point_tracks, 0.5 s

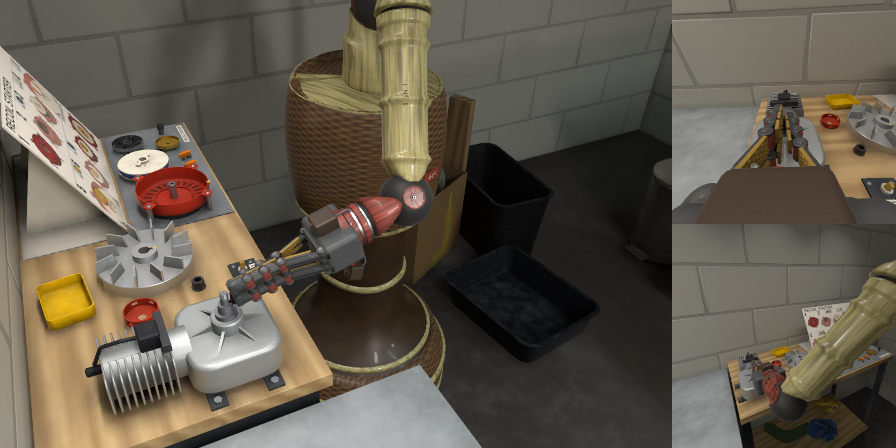R -136 89 887, -87 46 -18, -43 -53 73, 3. Base. Camera 718, 0 -81 -58
0: (313.8, 246.3, 0.908)
1: (242.8, 290.0, 0.879)
2: (237.6, 280.2, 0.896)
base: (0.000, 0.000, 0.000)

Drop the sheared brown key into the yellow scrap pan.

0: (304.5, 222.5, 0.893)
1: (232.9, 267.9, 0.868)
2: (228.6, 259.7, 0.883)
